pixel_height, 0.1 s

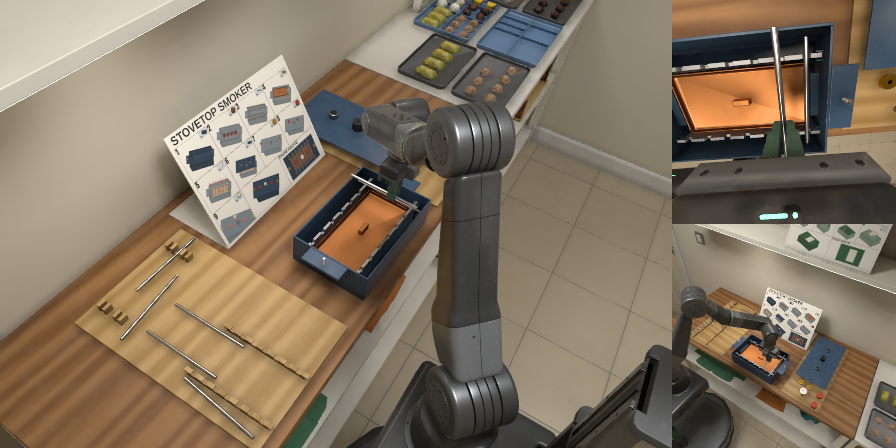R 200 916 908, -1 100 -1, 56 1 83, 7. Base. Camera 1036, 5 75 66, 100 -7 0

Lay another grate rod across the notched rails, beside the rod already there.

R393195109500500500493 B500500500
